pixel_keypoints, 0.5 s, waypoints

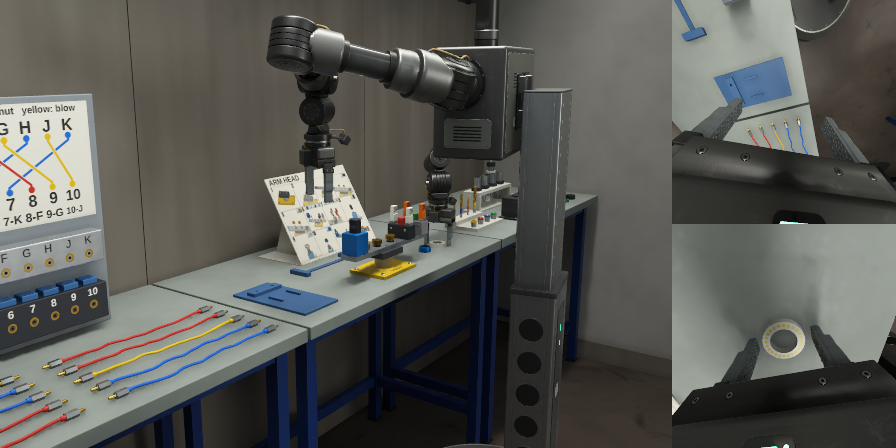R 356 62 2445, 1 98 22, 87 10 -49, 72. L -43 -76 1765, 1 98 22, 41 19 -89, 110. Base. Camera 613, -1 -98 -22

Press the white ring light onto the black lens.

R601475500592524497608526503 B500500500
